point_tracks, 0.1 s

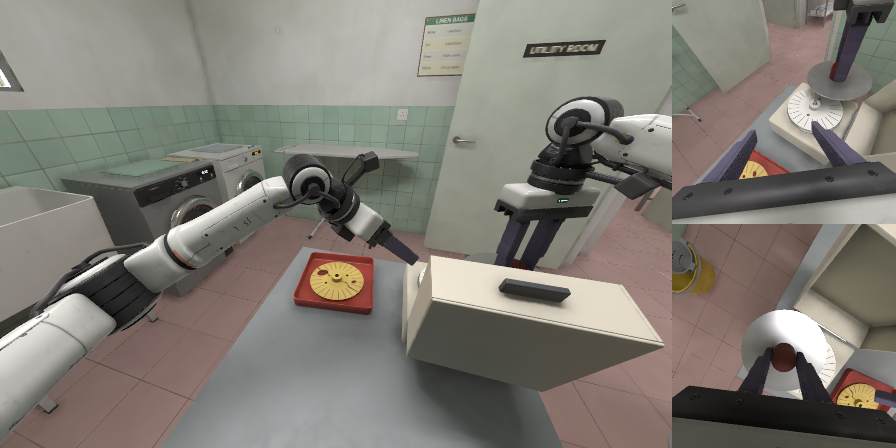R 341 86 433, 0 88 48, -99 6 -10, 43. L 126 45 492, 66 43 62, 45 43 -78, 100. Base. Camera 484, 0 -87 -49
0: (538.3, 211.5, 0.375)
1: (526.3, 266.3, 0.436)
2: (496.6, 268.9, 0.429)
10: (360.3, 219.2, 0.418)
11: (412.3, 258.6, 0.445)
12: (376.2, 231.0, 0.539)
base: (0.000, 0.000, 0.000)

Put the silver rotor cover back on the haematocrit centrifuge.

0: (502.5, 206.3, 0.398)
1: (492.1, 258.0, 0.462)
2: (470.2, 262.0, 0.451)
10: (335.6, 218.0, 0.409)
11: (388.4, 256.5, 0.445)
12: (352.5, 230.6, 0.535)
